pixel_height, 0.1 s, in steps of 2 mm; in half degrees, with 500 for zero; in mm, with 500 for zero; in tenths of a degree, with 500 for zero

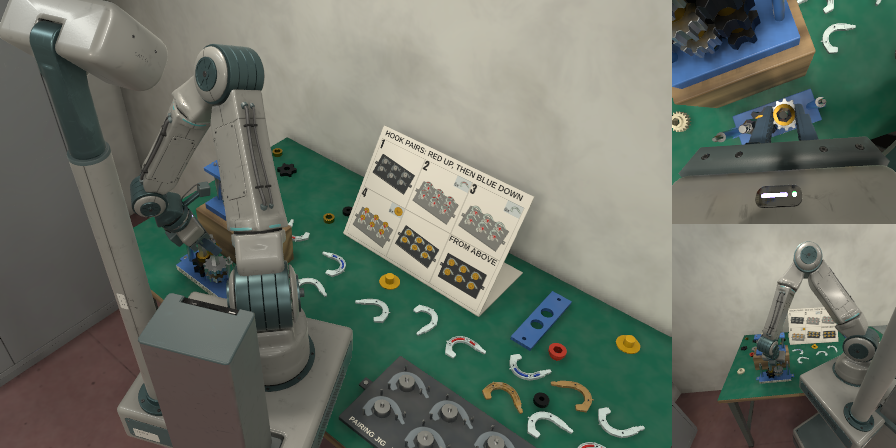R -294 1022 1100, 42 87 27, 54 -1 -84, 29. Base. Camera 1971, -1 66 75, 100 1 0

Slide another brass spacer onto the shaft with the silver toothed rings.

R213254460500500500471 B500500500
